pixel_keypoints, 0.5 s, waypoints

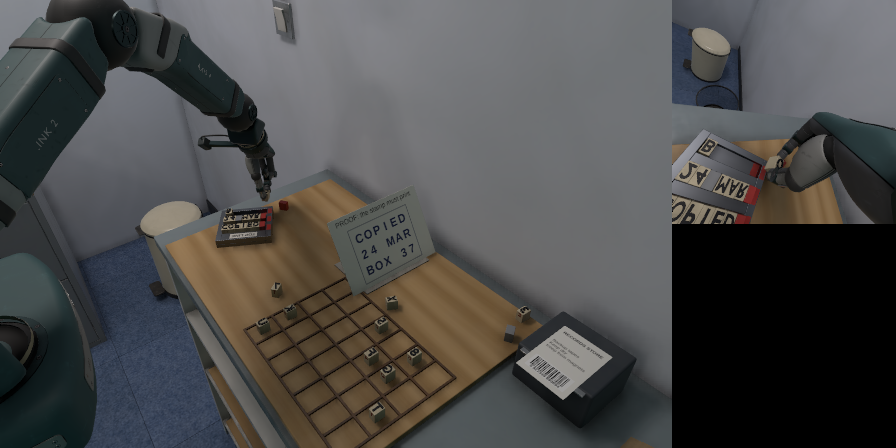R -163 -78 1111, 10 90 42, 20 -43 88, 7, tips 15 30 125, 15 62 126, 6 43 72. Base. Camera 655, -6 -81 -58

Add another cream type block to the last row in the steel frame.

R388385502398462501400458496t500503499i500497499m500500500 B500500500
